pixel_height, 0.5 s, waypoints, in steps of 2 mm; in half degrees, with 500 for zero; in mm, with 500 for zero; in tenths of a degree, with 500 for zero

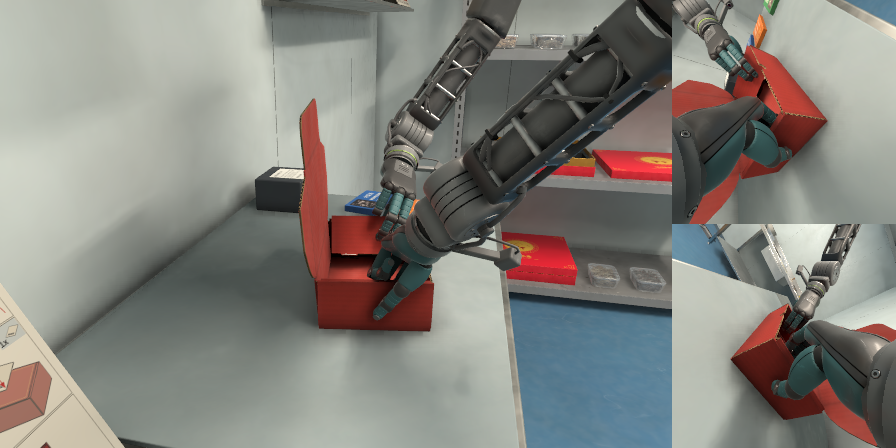R 82 343 858, -42 86 -29, 8 -28 -96, 35, tips 15 25 124, 24 77 126, 6 74 124, -10 41 63. L 61 362 631, -49 87 -8, -2 -10 -100, 3, tips 14 -39 124, 23 -57 123, 6 -57 122, -10 -44 55. Base. Camera 1254, 0 35 94, 100 0 0

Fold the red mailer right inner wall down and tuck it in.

R382234454508503505478t500508499i500493499m500497500r500501496 L381312443500500500497t507462478i498514494m499514493r500501501 B500500500
